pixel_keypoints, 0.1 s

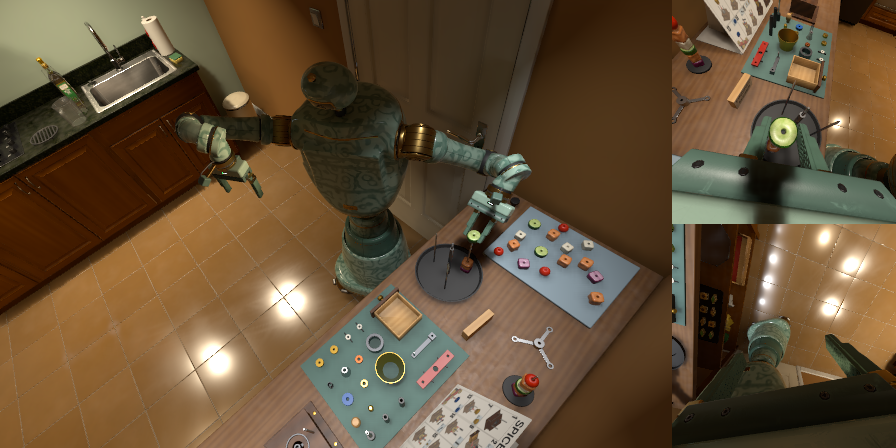R -292 -105 1068, 19 57 80, -93 -17 34, 110. L 410 33 1006, -35 86 36, -69 -50 52, 36. Base. Camera 1980, -19 -57 -80

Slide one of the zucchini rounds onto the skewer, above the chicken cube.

R390409500 L657462502629510499644521504 B500500500
